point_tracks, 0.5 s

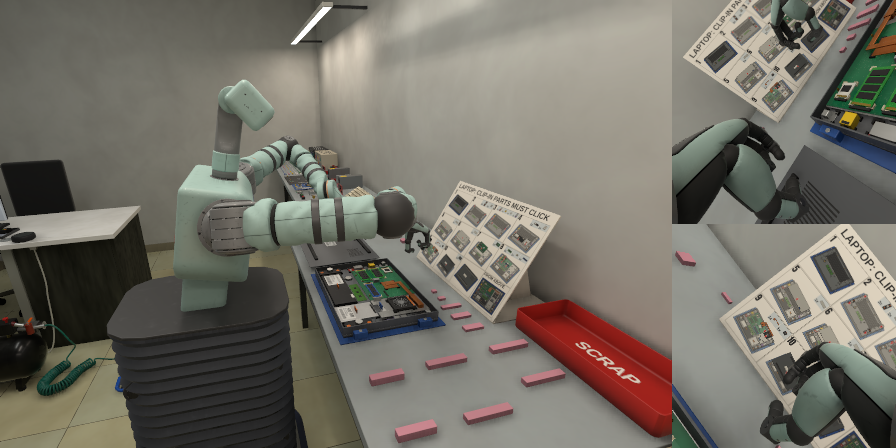R 247 85 1099, 6 94 33, 91 -19 37, 14, tips 14 21 90, 14 58 92, 5 37 63. L 84 56 1257, 9 95 31, -100 8 6, 15, tips 14 -19 91, 14 -58 91, 5 -37 62. Base. Camera 534, -3 -95 -32
0: (417.5, 213.2, 1.059)
1: (412.3, 252.2, 1.093)
2: (421.5, 249.8, 1.105)
3: (0.014, 0.021, 0.090)
4: (0.014, 0.058, 0.092)
5: (0.005, 0.037, 0.063)
10: (356.8, 206.0, 1.220)
11: (354.3, 239.7, 1.259)
12: (364.4, 239.0, 1.256)
13: (0.014, -0.019, 0.091)
14: (0.014, -0.058, 0.091)
15: (0.005, -0.037, 0.062)
base: (0.000, 0.000, 0.000)

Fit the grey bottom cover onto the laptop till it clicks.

0: (416.5, 212.9, 1.136)
1: (411.8, 249.1, 1.171)
2: (421.4, 247.4, 1.178)
4: (0.014, 0.057, 0.091)
10: (351.0, 205.4, 1.291)
11: (348.8, 237.5, 1.328)
12: (357.7, 236.0, 1.334)
13: (0.015, -0.021, 0.090)
15: (0.005, -0.037, 0.063)
